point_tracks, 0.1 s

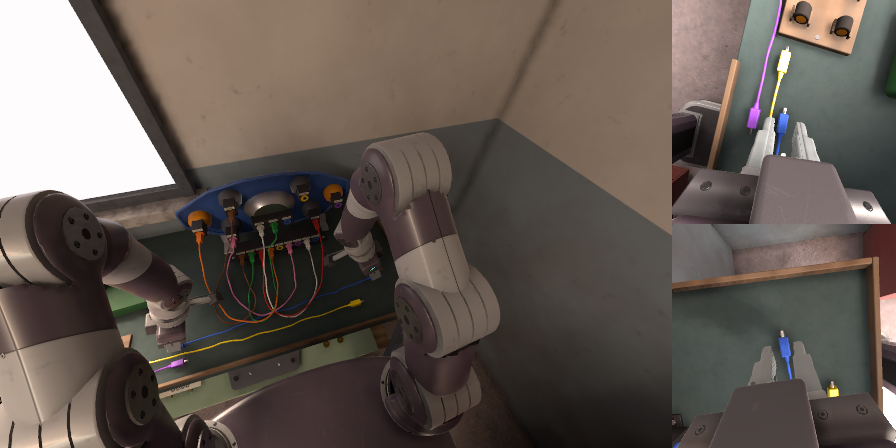R 106 134 751, 32 54 78, 36 69 -63, 25. L -385 277 624, -32 72 61, -37 -69 62, 25. Base. Camera 696, 0 -66 -75
0: (361.9, 250.4, 0.658)
1: (368.5, 263.4, 0.765)
2: (375.5, 275.9, 0.737)
10: (170.4, 313.6, 0.551)
11: (173.6, 330.3, 0.638)
12: (173.4, 348.4, 0.610)
base: (0.000, 0.000, 0.000)

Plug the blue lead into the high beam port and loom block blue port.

0: (361.7, 254.6, 0.671)
1: (368.2, 266.7, 0.778)
2: (375.0, 279.1, 0.750)
10: (174.5, 317.3, 0.563)
11: (177.3, 332.9, 0.651)
12: (176.9, 350.8, 0.624)
